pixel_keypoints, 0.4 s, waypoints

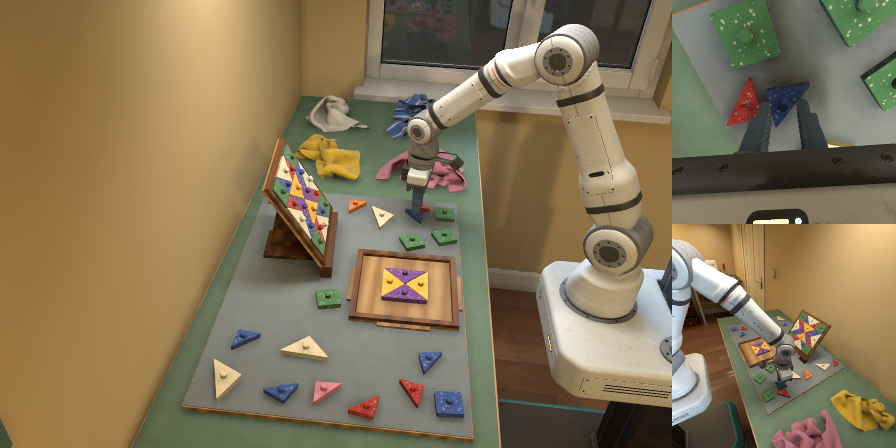R 208 -47 1580, -1 81 58, -30 55 -78, 26. Base. Camera 925, 2 -81 -58

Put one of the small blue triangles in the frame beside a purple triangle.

R584417504581469504578483504
